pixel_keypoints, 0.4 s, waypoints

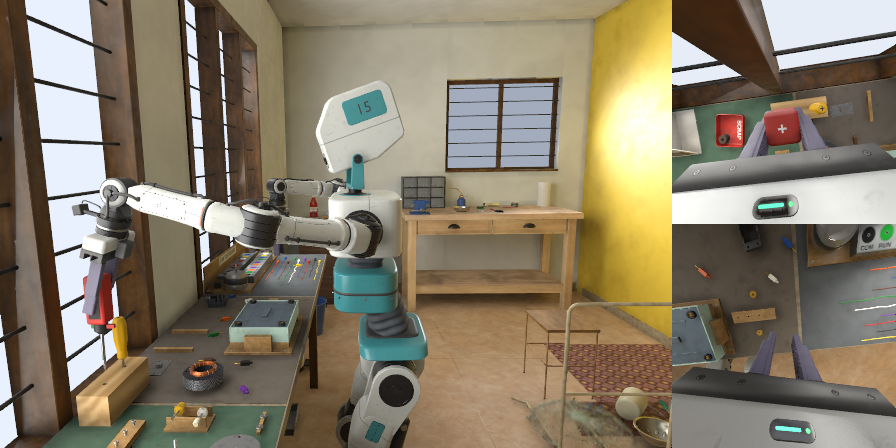R -226 109 1759, 2 99 16, 29 -16 94, 30. L -528 177 980, -28 95 15, 3 -15 99, 42. Base. Camera 576, -2 -99 -15

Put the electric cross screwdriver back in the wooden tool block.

R441495500 L271547499267618494253629504 B500500500
